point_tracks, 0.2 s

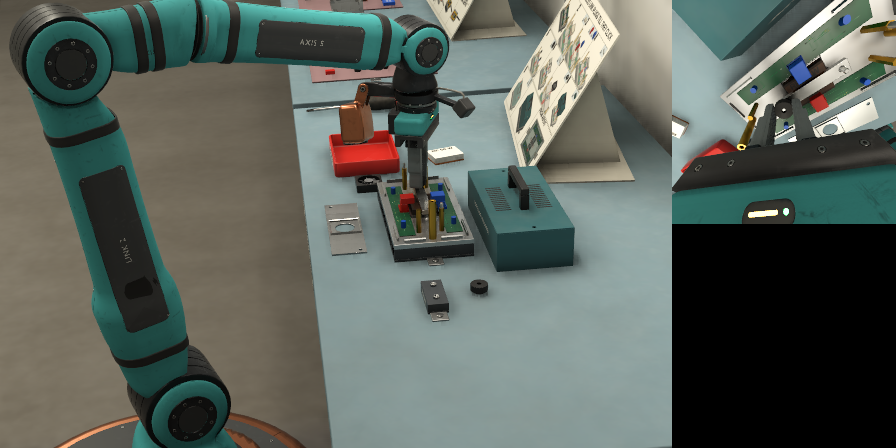R 136 -78 1789, 5 90 44, -31 43 -85, 23. Base. Camera 782, -5 -90 -43
0: (415.9, 107.0, 1.737)
1: (420.6, 170.5, 1.808)
2: (414.2, 180.9, 1.771)
base: (0.000, 0.000, 0.000)

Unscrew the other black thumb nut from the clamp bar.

0: (416.0, 107.0, 1.737)
1: (416.0, 173.4, 1.798)
2: (418.8, 178.0, 1.780)
